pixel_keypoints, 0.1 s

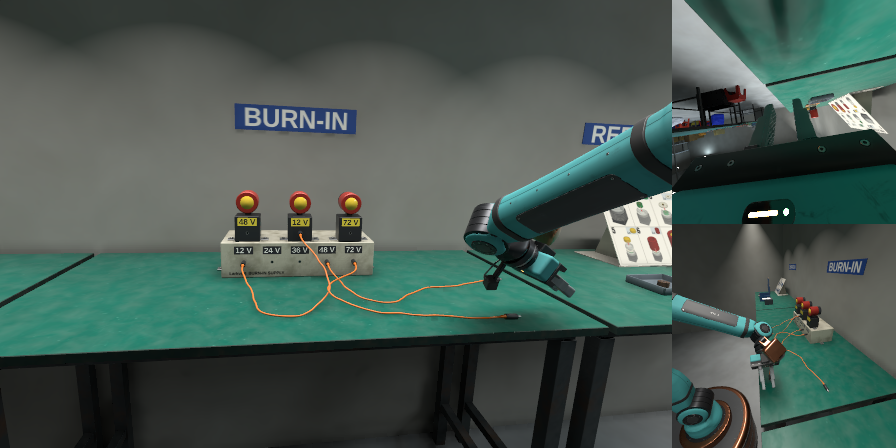R 479 135 750, 79 56 26, -18 -19 96, 25. Camera 1132, 3 -98 -19

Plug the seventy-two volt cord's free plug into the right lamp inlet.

R655539505702592495688582496
